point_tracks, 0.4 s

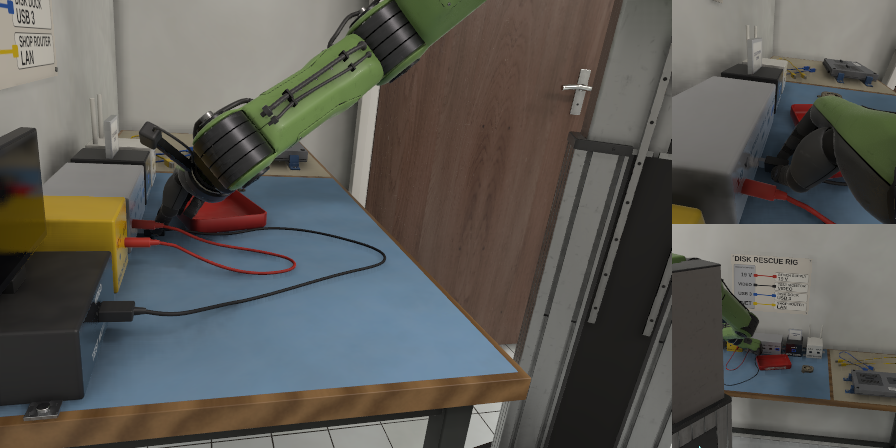R -248 -1 692, -59 72 37, -8 -51 86, 0, tips 15 36 124, 16 56 125, 6 44 67, -10 40 59. Base. Camera 268, 10 -94 -33
0: (201.2, 157.0, 0.649)
1: (157.4, 225.9, 0.684)
2: (160.6, 218.7, 0.701)
3: (0.015, 0.036, 0.124)
4: (0.016, 0.056, 0.125)
5: (0.006, 0.044, 0.067)
6: (-0.010, 0.040, 0.059)
base: (0.000, 0.000, 0.000)

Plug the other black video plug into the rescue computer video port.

0: (209.0, 142.2, 0.640)
1: (163.3, 210.3, 0.679)
2: (166.5, 202.9, 0.695)
3: (0.018, 0.052, 0.118)
4: (0.019, 0.040, 0.119)
5: (0.006, 0.044, 0.063)
6: (-0.010, 0.041, 0.057)
